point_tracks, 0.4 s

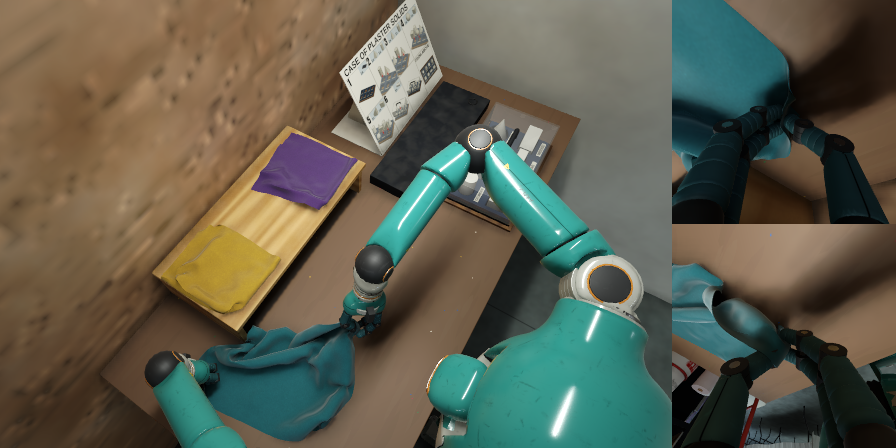R 49 235 1021, -10 68 72, 97 -10 23, 0, tips 0 -1 145, 12 4 147, -12 3 146. L -315 365 1080, 4 37 93, -98 21 -4, 0, tips 0 8 146, 12 -7 146, -12 -7 148. Base. Camera 1121, -4 -51 -86
0: (364.4, 297.6, 0.934)
1: (352.3, 328.4, 1.019)
2: (360.9, 327.0, 1.023)
3: (0.000, -0.001, 0.145)
4: (0.012, 0.004, 0.147)
5: (-0.012, 0.003, 0.146)
10: (185.1, 373.1, 0.968)
11: (198.5, 377.3, 1.079)
12: (206.8, 375.4, 1.080)
13: (0.000, 0.008, 0.146)
14: (0.012, -0.007, 0.146)
15: (-0.012, -0.007, 0.148)
base: (0.000, 0.000, 0.000)

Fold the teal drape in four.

0: (364.2, 297.5, 0.934)
1: (352.2, 328.3, 1.019)
2: (360.7, 326.9, 1.023)
3: (0.000, 0.022, 0.130)
4: (0.012, -0.018, 0.136)
5: (-0.012, -0.017, 0.136)
10: (183.2, 371.1, 0.944)
11: (197.4, 375.7, 1.055)
12: (205.9, 373.8, 1.056)
13: (0.000, -0.011, 0.136)
14: (0.012, 0.004, 0.141)
15: (-0.012, 0.012, 0.140)
